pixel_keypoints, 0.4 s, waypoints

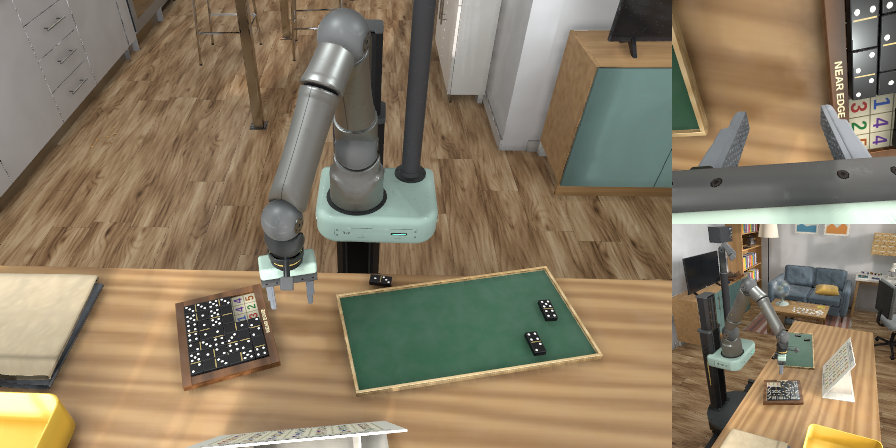R -94 159 1102, 2 75 66, -98 14 -12, 67. Base. Camera 912, -3 -75 -66

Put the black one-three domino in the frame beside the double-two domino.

R517514548537575536499571553 B500500500
